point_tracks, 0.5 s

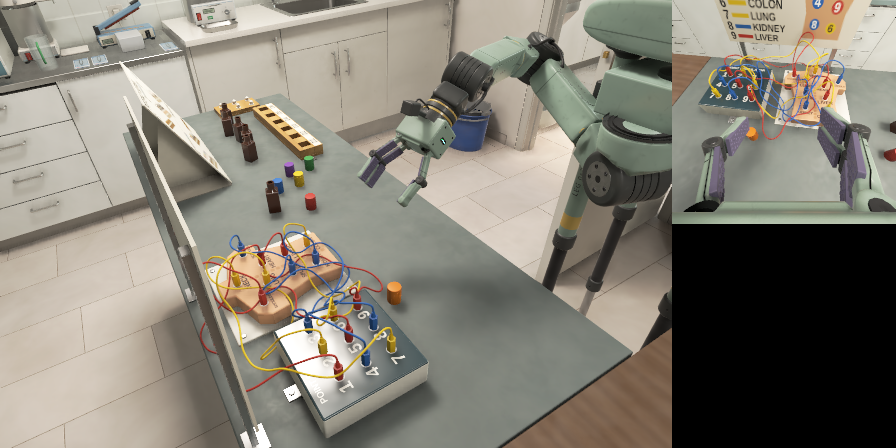R 89 -66 782, -59 81 2, -59 -45 67, 87. Base. Camera 611, -7 -79 -60
0: (424.2, 132.7, 0.780)
1: (405.4, 198.8, 0.747)
2: (365.6, 175.4, 0.818)
base: (0.000, 0.000, 0.000)

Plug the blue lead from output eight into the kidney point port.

0: (423.9, 133.9, 0.780)
1: (412.0, 204.1, 0.736)
2: (359.9, 173.3, 0.829)
